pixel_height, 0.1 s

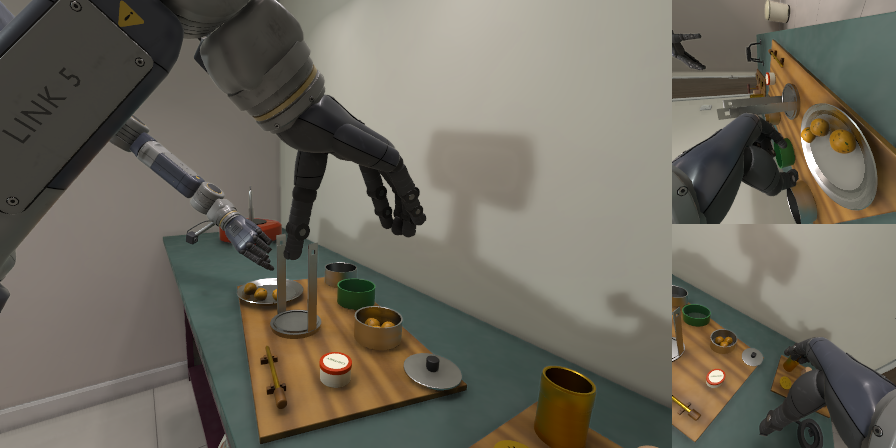R 12 69 324, 6 97 23, 86 -16 48, 96, tips 15 -12 123, 21 106 124, 4 106 125, -13 107 122, -28 104 102. L -172 257 804, 66 69 28, -36 -4 93, 22, tips 15 -21 124, 15 -73 126, 6 -44 74, -10 -40 66, -22 -39 60. Base. Camera 360, 0 18 98, 100 -2 0

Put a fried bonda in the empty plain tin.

R346232291500500500500 L252268087502501496501t500500500i500500500m500500500r500500499l500500500 B500500500
